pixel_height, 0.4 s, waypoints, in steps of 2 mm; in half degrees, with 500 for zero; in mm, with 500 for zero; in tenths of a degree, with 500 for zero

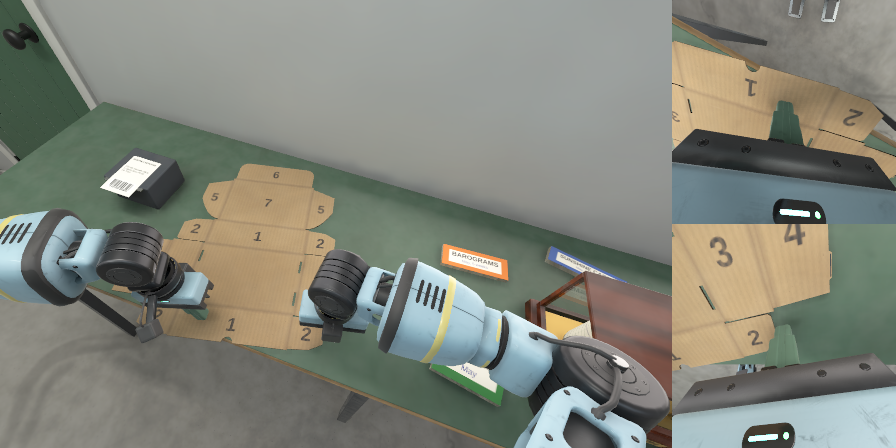R 30 614 200, 0 100 1, 99 0 -10, 0. L -222 612 227, 20 98 -3, -97 20 10, 0. Base. Camera 1500, 5 80 59, 100 -6 0

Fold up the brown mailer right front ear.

R331332433500500500500 L202315434501500500501 B500500500
